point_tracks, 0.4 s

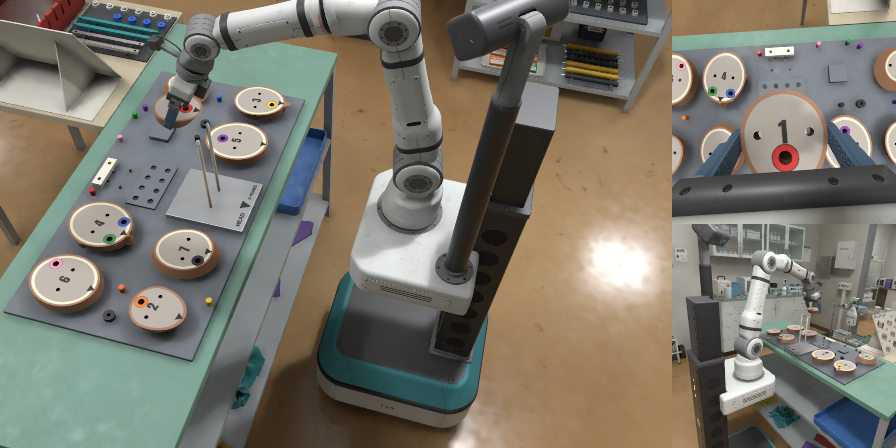R -352 -257 1440, -42 48 77, 22 -77 60, 93. Base. Camera 1293, 3 -61 -79
0: (189.8, 71.3, 1.347)
1: (166.9, 124.3, 1.406)
2: (185.5, 90.4, 1.474)
base: (0.000, 0.000, 0.000)

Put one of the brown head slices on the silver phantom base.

0: (199.7, 83.6, 1.338)
1: (176.6, 133.9, 1.401)
2: (194.5, 102.8, 1.461)
